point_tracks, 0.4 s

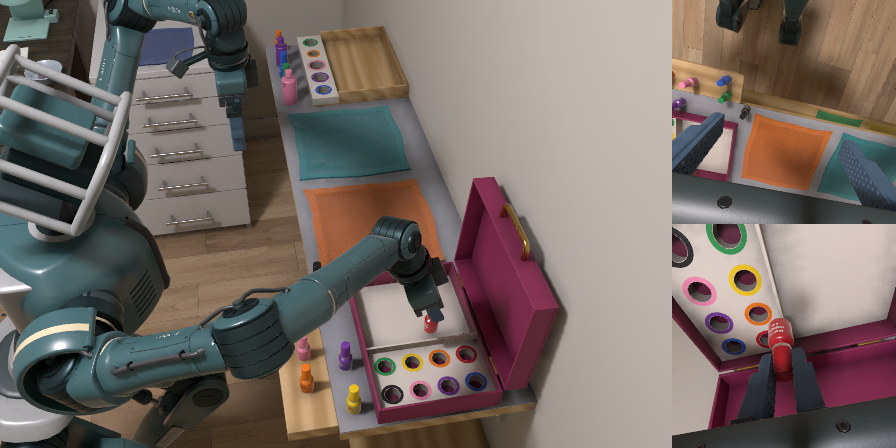R 170 148 1242, 38 61 70, -18 -69 70, 16. L -173 -176 1249, 1 71 70, -17 -69 70, 110. Base. Camera 1910, -1 -71 -70
0: (412.6, 269.7, 1.158)
1: (436.4, 317.2, 1.229)
2: (430.7, 300.7, 1.255)
10: (227.5, 61.5, 1.165)
11: (232.4, 100.2, 1.295)
12: (238.2, 144.8, 1.204)
base: (0.000, 0.000, 0.000)

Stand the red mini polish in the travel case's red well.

0: (452.2, 285.9, 1.158)
1: (473.6, 331.0, 1.231)
2: (468.1, 317.0, 1.252)
